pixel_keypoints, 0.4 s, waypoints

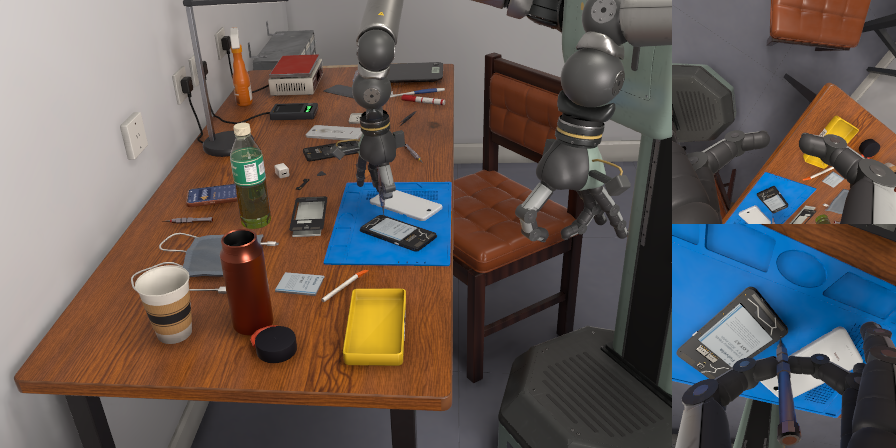R 98 -63 1528, 12 85 51, -28 -46 84, 5, tips 0 -13 129, 23 81 144, 0 10 131, -23 81 144. L 310 21 1030, -9 90 42, -92 9 -38, 26, tips 0 23 129, 23 -102 129, 0 -21 131, -23 -102 129. Base. Camera 770, -8 -87 -49

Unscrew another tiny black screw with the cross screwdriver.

R541380498548457504540455495t500521484i500501500m500467466r500501500 L734404499701523499729518501t500501500i500500500m500500500r500500500 B500500500
